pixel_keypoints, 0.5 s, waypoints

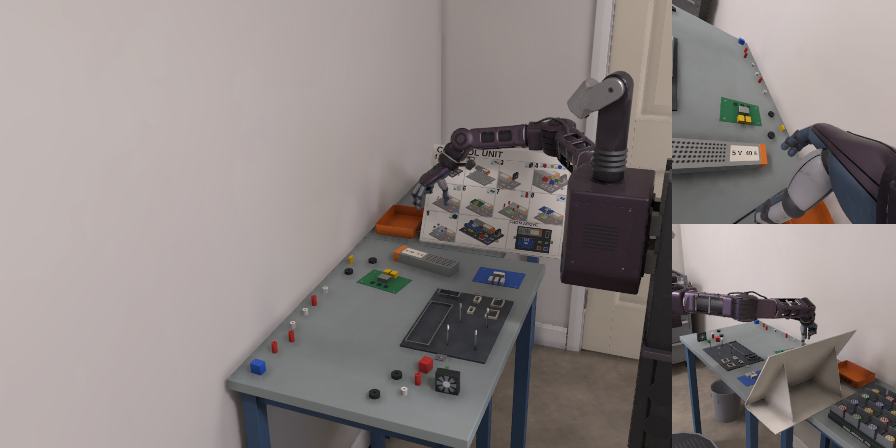R 275 -58 2123, 5 91 41, -98 13 -15, 70, tips 13 -2 104, 20 81 105, 5 80 105, -8 34 55, -18 33 50. Base. Camera 992, -5 -91 -41

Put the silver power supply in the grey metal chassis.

R588462487597513496579528478t500502501i500499500m501498500r500500500l500500500 B500500500
